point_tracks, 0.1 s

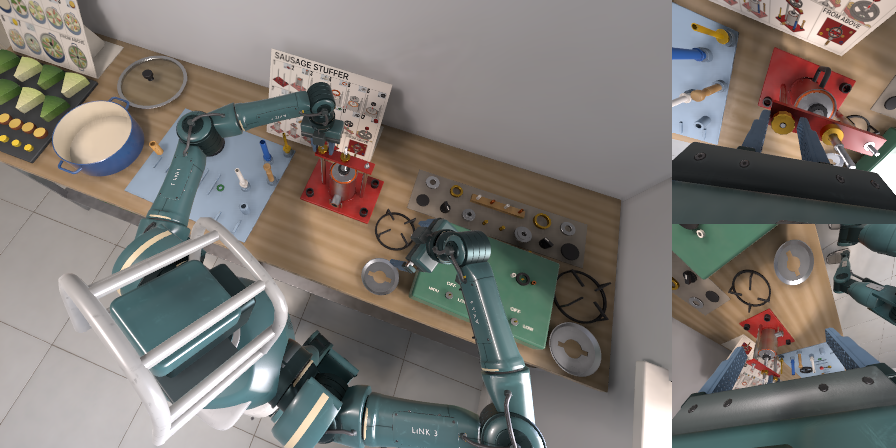R 178 48 793, -28 2 96, -62 76 -20, 110. L -38 -228 994, -1 36 93, 97 24 -8, 39. Base. Camera 1081, 2 -36 -93
0: (438.0, 245.1, 0.678)
1: (424.3, 222.4, 0.806)
2: (393.2, 263.9, 0.780)
10: (321.2, 121.8, 0.882)
11: (331.7, 149.7, 0.991)
12: (312.9, 145.4, 0.996)
base: (0.000, 0.000, 0.000)

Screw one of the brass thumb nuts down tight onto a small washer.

0: (437.9, 245.1, 0.678)
1: (424.2, 222.4, 0.806)
2: (393.1, 263.9, 0.780)
10: (321.0, 121.9, 0.882)
11: (331.5, 145.9, 0.996)
12: (312.5, 149.7, 0.990)
